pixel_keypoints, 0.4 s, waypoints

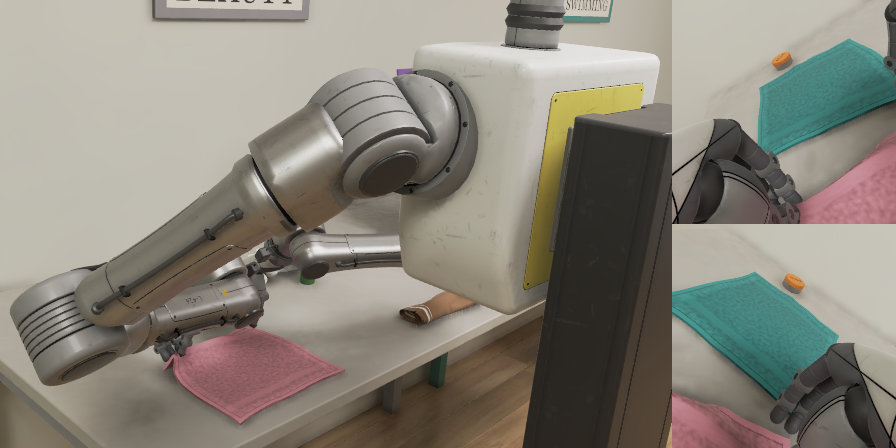R -174 177 1450, -10 97 24, -76 -23 61, 27, tips 15 29 134, 25 72 135, 7 72 135, -11 73 131. L -267 215 1300, -4 92 38, 79 26 -56, 0, tips 19 -50 131, 25 -63 136, 5 -60 135, -11 -54 131. Base. Camera 667, 7 -95 -31

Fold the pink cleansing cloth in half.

R413547501419643497397629504t499492500i500508500m500508500r500508500 L341593500t503471483i496526488m500511495r500500500 B500500500
